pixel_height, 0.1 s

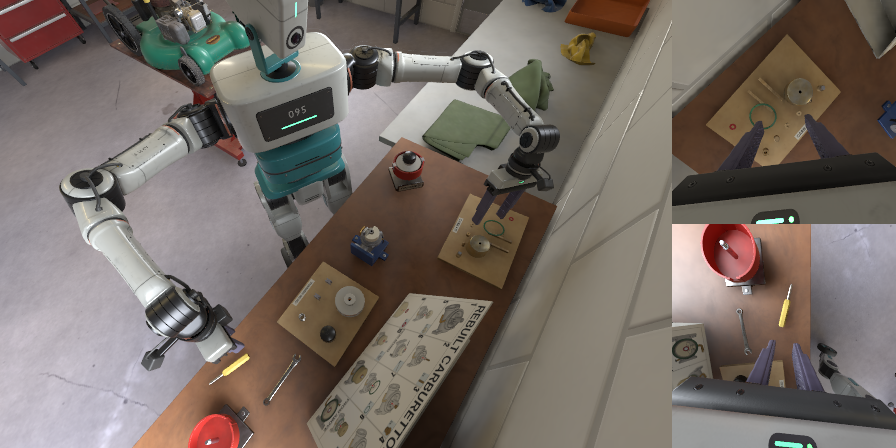R -294 722 123, 0 100 0, -66 0 75, 32. L 389 778 465, -13 97 -19, -94 -18 -30, 77. Base. Camera 864, -6 86 51, 100 7 0

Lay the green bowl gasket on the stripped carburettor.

R232339141 L497219060504509492500 B500500500
